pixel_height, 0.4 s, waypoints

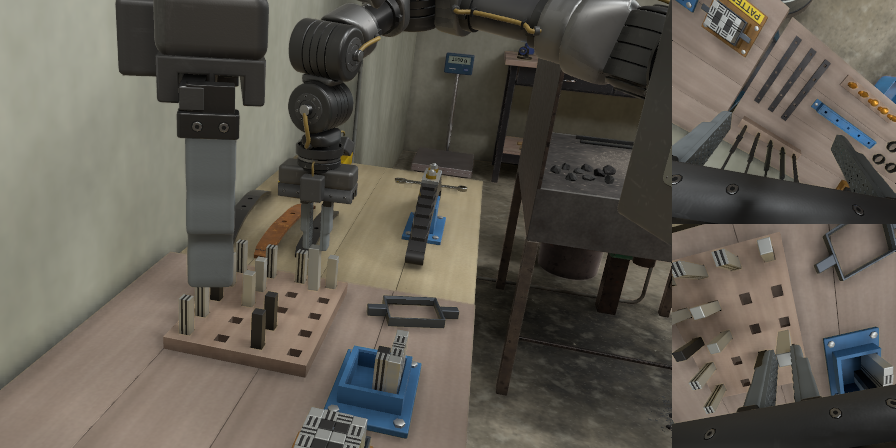R -1 383 903, 3 100 -1, 97 -3 -23, 16. L -59 131 333, 0 100 0, 16 0 -99, 110. Base. Camera 537, 3 36 93, 100 -8 0

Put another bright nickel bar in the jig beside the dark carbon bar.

R368273173497500491496 L213214406 B500500500
